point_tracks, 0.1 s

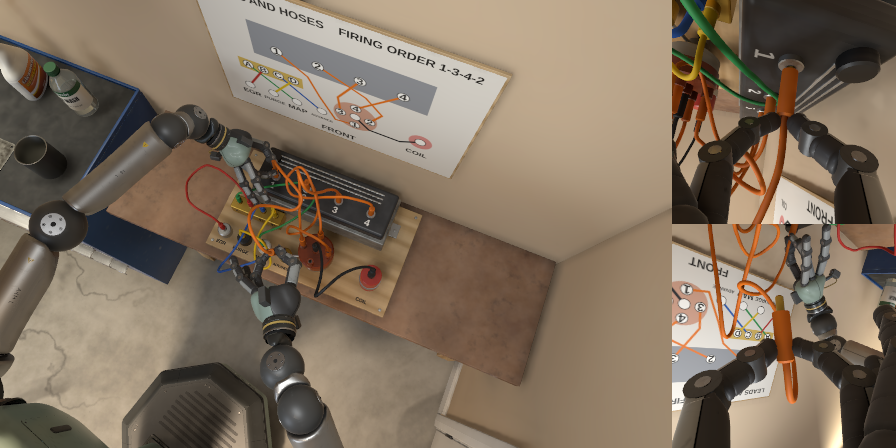R -125 61 958, -14 -79 60, -91 34 24, 7, tips 0 -13 144, 23 77 146, 0 12 145, -23 78 145. L -162 -144 1217, 69 36 63, 18 -93 33, 4, tips 0 11 146, 23 -96 134, 0 -10 147, -23 -97 134. Base. Camera 1309, 0 -29 -96
0: (276.6, 307.5, 0.887)
1: (278.3, 251.5, 0.955)
2: (266.5, 255.9, 0.961)
3: (0.000, -0.013, 0.144)
4: (0.023, 0.077, 0.146)
5: (0.000, 0.012, 0.145)
6: (-0.023, 0.078, 0.145)
10: (232.0, 144.4, 1.141)
11: (272.1, 162.1, 1.220)
12: (270.1, 170.4, 1.213)
13: (0.000, 0.011, 0.146)
14: (0.023, -0.096, 0.134)
15: (0.000, -0.010, 0.147)
16: (-0.023, -0.097, 0.134)
base: (0.000, 0.000, 0.000)

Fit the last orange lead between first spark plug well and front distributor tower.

0: (277.0, 307.1, 0.888)
1: (277.1, 251.7, 0.957)
2: (268.3, 255.0, 0.961)
3: (0.000, 0.024, 0.120)
5: (0.000, -0.040, 0.090)
10: (232.6, 144.6, 1.144)
11: (272.3, 163.2, 1.223)
12: (270.5, 170.1, 1.216)
13: (0.000, 0.004, 0.143)
14: (0.023, -0.097, 0.133)
15: (0.000, 0.004, 0.143)
base: (0.000, 0.000, -0.001)
